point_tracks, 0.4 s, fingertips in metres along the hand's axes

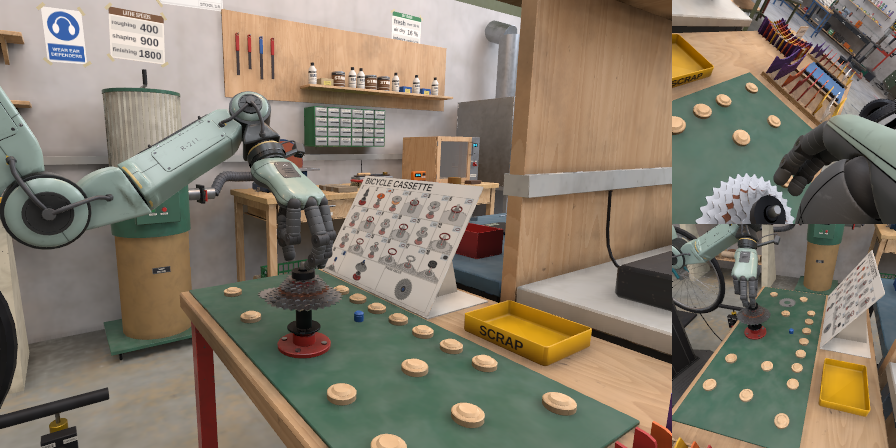R -56 52 719, 0 98 17, 66 13 -74, 52, tips 19 20 148, 30 91 150, 8 92 150, -13 49 80. Base. Camera 340, 0 -98 -18
0: (300.2, 182.2, 0.698)
1: (289.0, 250.0, 0.746)
2: (314.7, 258.0, 0.692)
3 thumb: (0.019, 0.020, 0.148)
4 index: (0.030, 0.091, 0.150)
5 middle: (0.008, 0.092, 0.150)
6 ring: (-0.013, 0.049, 0.080)
base: (0.000, 0.000, 0.000)

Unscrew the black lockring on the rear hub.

0: (300.4, 192.1, 0.700)
1: (289.1, 259.2, 0.747)
2: (314.8, 267.9, 0.694)
